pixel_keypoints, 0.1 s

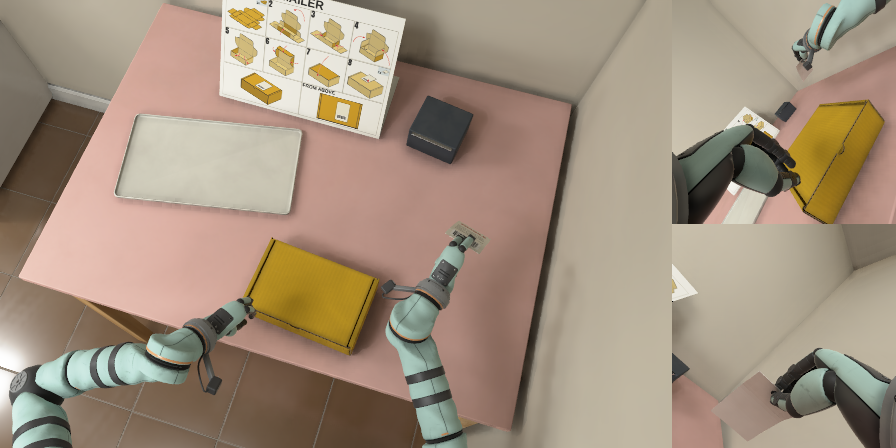R 243 36 1160, 50 -38 78, 35 -73 -58, 0, tips 13 36 103, 18 43 105, 3 45 104. L -171 179 1150, 18 17 97, -61 79 -3, 5, tips 13 -30 105, 18 -48 105, 3 -48 105. Base. Camera 2080, 0 -38 -93

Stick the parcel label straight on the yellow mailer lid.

R582580497603540497608529497t501511495i499490495m500495497 L383615512405627510412616509t500500500m500500499
